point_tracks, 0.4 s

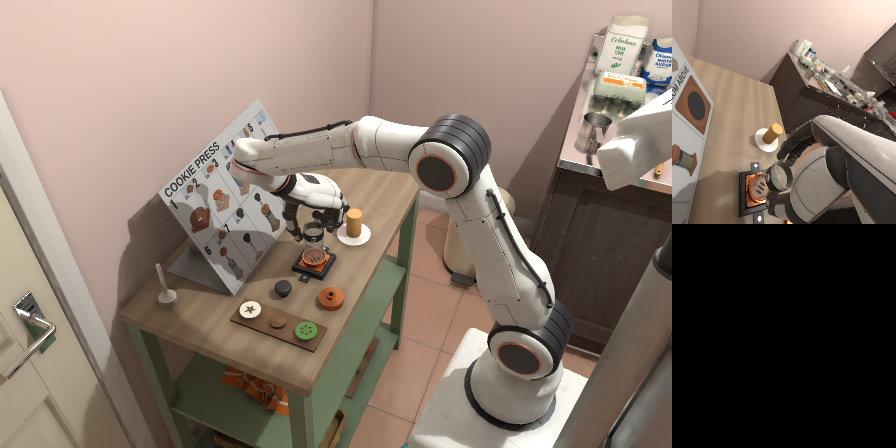R -52 10 1363, 0 73 68, 86 -34 37, 56, tips 21 28 176, 33 105 178, 9 105 178, -14 57 94, -31 56 85. Base. Camera 1057, 0 -73 -68
0: (311.2, 187.2, 1.281)
1: (298.1, 233.0, 1.348)
2: (326.7, 221.7, 1.377)
3: (0.021, 0.028, 0.176)
4: (0.033, 0.105, 0.178)
5: (0.009, 0.105, 0.178)
6: (-0.014, 0.057, 0.094)
7: (-0.031, 0.056, 0.085)
base: (0.000, 0.000, 0.000)

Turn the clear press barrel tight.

0: (311.2, 187.0, 1.279)
1: (308.7, 238.1, 1.334)
2: (316.5, 216.0, 1.388)
3: (0.021, 0.027, 0.176)
4: (0.033, 0.104, 0.178)
7: (-0.030, 0.056, 0.085)
